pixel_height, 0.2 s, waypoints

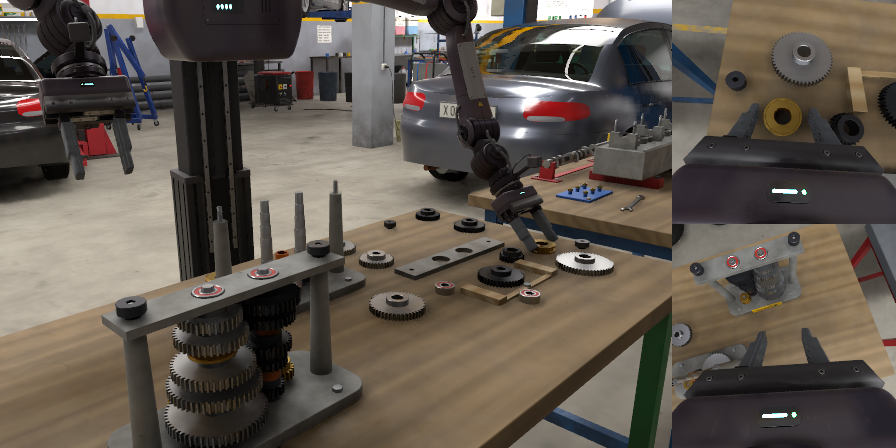R -304 156 795, 30 82 -48, -85 0 -53, 50. L 431 417 1249, 45 73 -51, -75 0 -66, 70. Base. Camera 439, 0 29 96, 100 1 0

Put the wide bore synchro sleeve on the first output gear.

R102165283500500500500 L540241018500500500500 B500500500
